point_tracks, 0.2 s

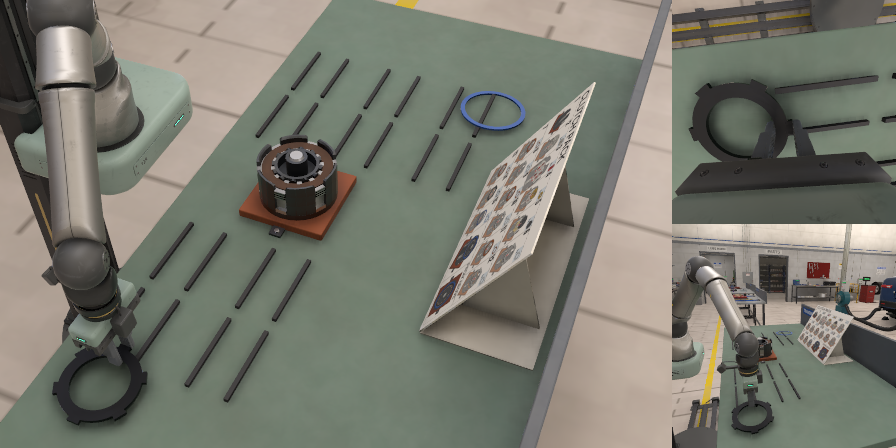R -345 201 1399, 6 66 75, 42 -70 58, 25. Base. Camera 1178, -1 -69 -73
0: (99.8, 304.5, 1.309)
1: (111.8, 359.6, 1.386)
2: (127.5, 337.7, 1.412)
base: (0.000, 0.000, 0.000)

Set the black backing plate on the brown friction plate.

0: (105.3, 291.1, 1.307)
1: (118.3, 345.3, 1.386)
2: (130.8, 328.1, 1.407)
